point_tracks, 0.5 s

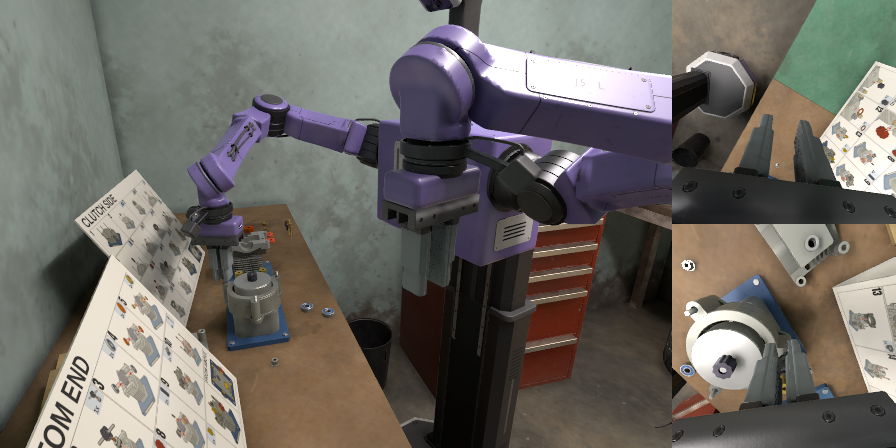R -240 104 884, 1 94 34, -100 -2 9, 11. L 101 59 466, 1 94 34, -82 21 -54, 26. Base. Camera 534, -1 -94 -34
0: (215.5, 218.8, 0.843)
1: (229.0, 272.5, 0.883)
2: (214.6, 272.1, 0.885)
10: (432.4, 170.2, 0.425)
11: (410.5, 281.7, 0.454)
12: (439.3, 270.5, 0.478)
base: (0.000, 0.000, 0.000)

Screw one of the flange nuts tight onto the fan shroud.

0: (215.7, 224.5, 0.847)
1: (226.6, 277.5, 0.888)
2: (217.5, 277.2, 0.889)
10: (431.9, 170.2, 0.425)
11: (410.1, 281.7, 0.454)
12: (438.9, 270.4, 0.478)
